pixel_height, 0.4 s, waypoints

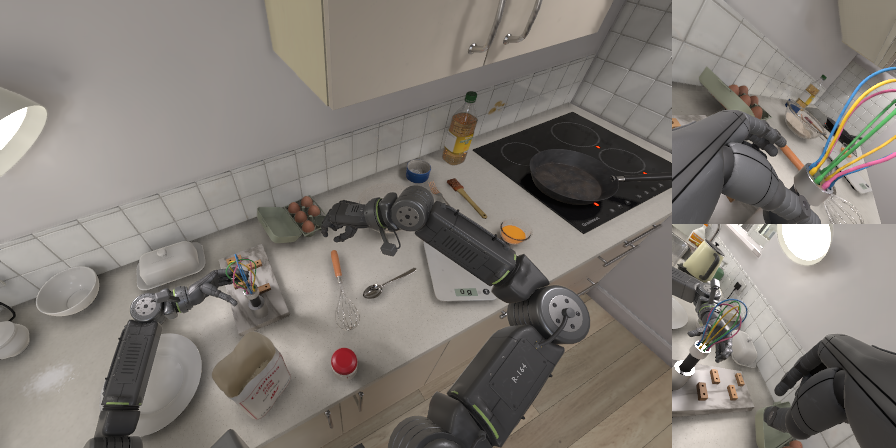R -30 563 459, -39 91 12, -87 -41 27, 6, tips 12 26 104, 13 52 106, 5 37 62, -8 34 56, -18 33 50. L -267 705 414, 97 17 -17, -18 0 -98, 68, tips 13 0 106, 18 -82 105, 3 -80 105, -11 -80 102, -24 -81 89. Base. Camera 836, -3 75 66, 100 4 0

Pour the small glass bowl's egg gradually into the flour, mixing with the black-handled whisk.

R331235272500500500501t500499501i500500500m500500500r500500500l501500500 L260292122500500500497t500500499i500502500m500503500r500503500l501503502
